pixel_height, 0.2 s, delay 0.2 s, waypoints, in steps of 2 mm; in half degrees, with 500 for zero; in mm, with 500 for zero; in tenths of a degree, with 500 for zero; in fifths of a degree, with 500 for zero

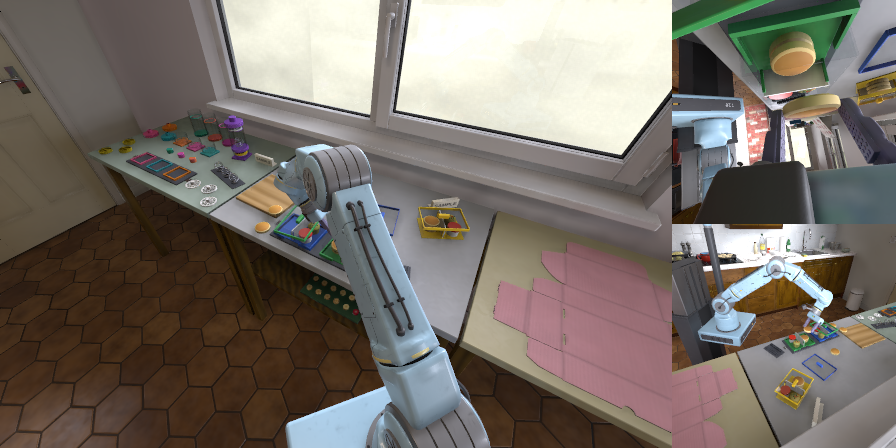R -12 560 594, 58 77 -28, 44 -1 90, 55. Base. Head -18 42. Camera 1462, 0 67 74, 100 0 0

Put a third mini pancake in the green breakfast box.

R334237441500510501498 B501500500 E498500
